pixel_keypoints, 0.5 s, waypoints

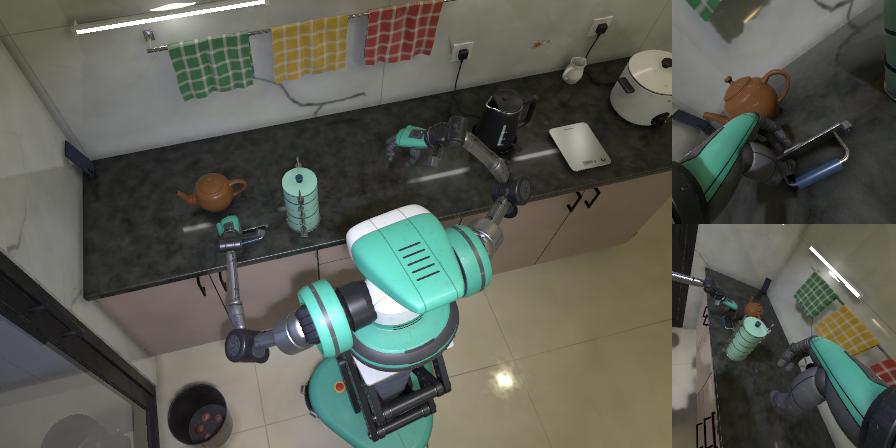R 186 -190 1564, -15 44 88, -88 -47 9, 36, tips 15 21 124, 24 72 125, 6 72 125, -10 40 66, -21 39 59. L -349 29 1909, 2 32 95, 31 90 -31, 17, tips 15 -31 124, 23 -63 125, 6 -63 125, -10 -40 67, -22 -39 60. Base. Camera 2518, -1 -52 -85

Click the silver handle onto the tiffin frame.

R573366500572409500553394500t500500500m500500500r500500500l500500499 L396496504403516504402506502t500498500i500501501m500501500r501500500l500500500 B500500500
